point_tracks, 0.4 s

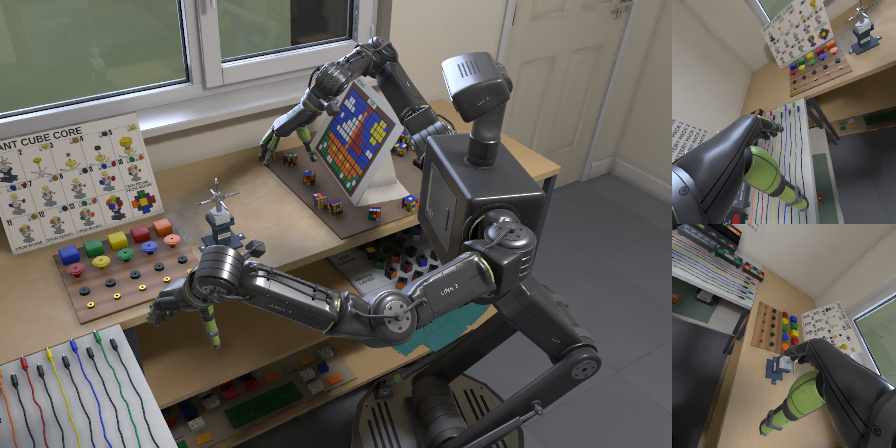R -114 -159 1557, -3 82 58, -98 8 -17, 96, tips 15 -12 123, 21 106 124, 4 106 125, -13 107 122, -28 104 102. L -258 185 1135, -3 81 58, 81 37 -46, 96, tips 15 12 123, 21 -106 124, 4 -106 125, -13 -107 122, -28 -104 102. Base. Camera 1086, 3 -82 -58
0: (288.3, 113.6, 1.488)
1: (312.1, 156.7, 1.567)
2: (265.2, 159.8, 1.547)
3: (0.015, -0.012, 0.123)
4: (0.021, 0.106, 0.124)
5: (0.004, 0.106, 0.125)
6: (-0.013, 0.107, 0.122)
7: (-0.028, 0.104, 0.102)
10: (183.7, 275.0, 1.065)
11: (214.1, 340.8, 1.108)
12: (168.7, 312.1, 1.162)
13: (0.015, 0.012, 0.123)
14: (0.021, -0.106, 0.124)
15: (0.004, -0.106, 0.125)
16: (-0.013, -0.107, 0.122)
17: (-0.028, -0.104, 0.102)
base: (0.000, 0.000, 0.000)

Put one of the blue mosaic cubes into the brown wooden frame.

0: (288.3, 113.5, 1.488)
1: (311.5, 156.7, 1.567)
2: (265.9, 159.8, 1.547)
4: (0.018, 0.106, 0.124)
5: (0.004, 0.079, 0.120)
6: (-0.013, 0.087, 0.121)
7: (-0.027, 0.095, 0.106)
10: (183.8, 275.2, 1.065)
11: (214.2, 340.9, 1.108)
12: (168.8, 312.3, 1.162)
